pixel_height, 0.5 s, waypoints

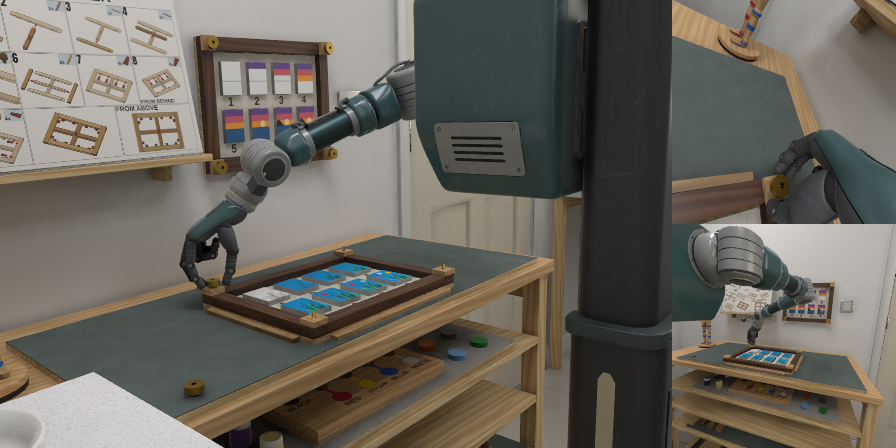R -225 293 1048, 1 100 0, -99 1 -16, 28, tips 15 25 125, 24 68 125, 6 69 125, -10 40 66, -22 39 59. Base. Camera 357, -1 19 98, 100 4 0

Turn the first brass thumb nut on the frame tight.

R212277065500428500499t500500500i500500500r500500501l500500500 B500500500
